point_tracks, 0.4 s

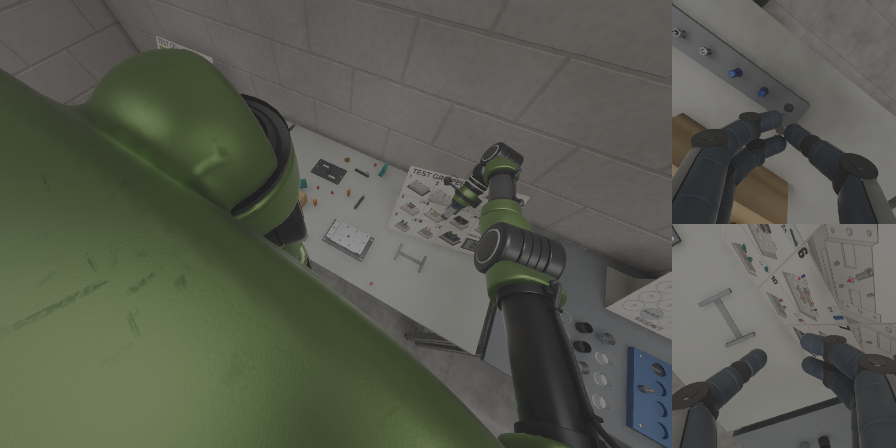R 405 -38 801, 1 43 90, 75 -60 28, 29, tips 0 -24 146, 12 23 147, -12 23 147. L -318 -68 983, 6 46 89, -100 2 5, 0, tips 0 9 145, 12 -10 147, -12 -4 145. Base. Camera 930, 0 -43 -90
0: (465.5, 194.1, 0.693)
1: (443.9, 216.5, 0.794)
2: (452.3, 208.4, 0.808)
3: (0.000, -0.024, 0.146)
4: (0.012, 0.023, 0.147)
5: (-0.012, 0.023, 0.147)
10: (252.1, 191.3, 0.876)
11: (260.4, 207.5, 0.983)
12: (264.8, 207.3, 0.982)
13: (0.000, 0.009, 0.145)
14: (0.012, -0.010, 0.147)
15: (-0.012, -0.004, 0.145)
base: (0.000, 0.000, 0.000)

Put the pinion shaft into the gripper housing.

0: (465.5, 194.0, 0.693)
1: (443.8, 216.5, 0.794)
2: (452.4, 208.2, 0.808)
10: (252.0, 190.9, 0.875)
11: (260.3, 207.1, 0.982)
12: (264.8, 207.0, 0.981)
13: (0.000, 0.005, 0.143)
14: (0.012, -0.002, 0.144)
